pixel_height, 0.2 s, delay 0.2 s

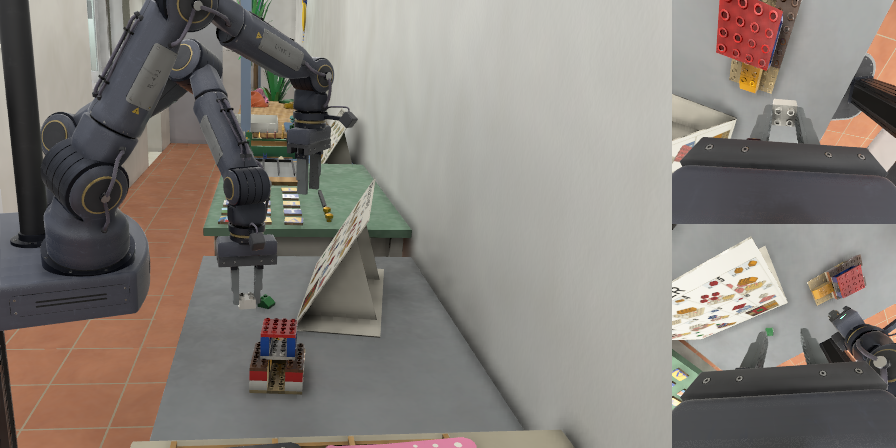R -44 291 1242, 0 100 0, -39 0 -92, 46. L -154 492 1120, 0 100 0, -97 0 -26, 30. Base. Camera 619, 1 29 96, 100 -4 0

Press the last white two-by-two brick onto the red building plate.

R311182328501504500500 L270303142500524500470 B500500500
